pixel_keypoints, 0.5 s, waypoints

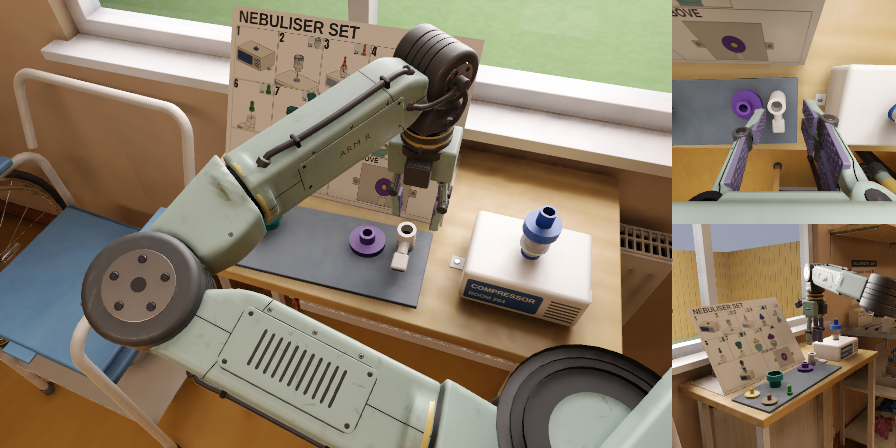R 120 -24 712, 6 59 81, 95 22 -23, 46. Camera 647, -4 -64 -77

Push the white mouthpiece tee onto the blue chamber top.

R577410535550483531593496533
